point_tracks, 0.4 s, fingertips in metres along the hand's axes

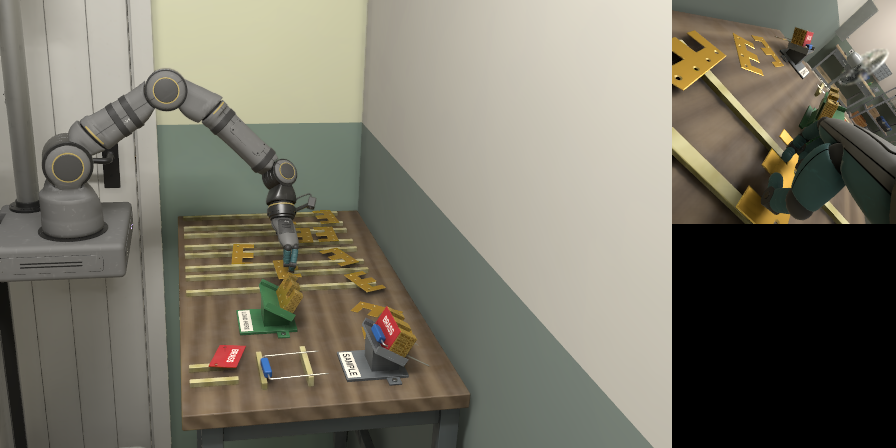R -105 103 1812, -6 93 35, 20 36 -91, 10, tips 15 23 91, 15 54 92, 5 37 55. Base. Camera 1626, 3 -93 -36
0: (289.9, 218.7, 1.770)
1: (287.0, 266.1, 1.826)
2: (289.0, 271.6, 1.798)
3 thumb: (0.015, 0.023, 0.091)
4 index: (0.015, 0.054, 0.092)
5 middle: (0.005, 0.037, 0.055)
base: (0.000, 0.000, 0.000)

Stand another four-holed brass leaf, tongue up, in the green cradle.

0: (289.3, 217.0, 1.766)
1: (287.6, 265.5, 1.818)
2: (288.9, 269.1, 1.800)
3 thumb: (0.015, 0.030, 0.088)
4 index: (0.016, 0.047, 0.089)
5 middle: (0.005, 0.037, 0.054)
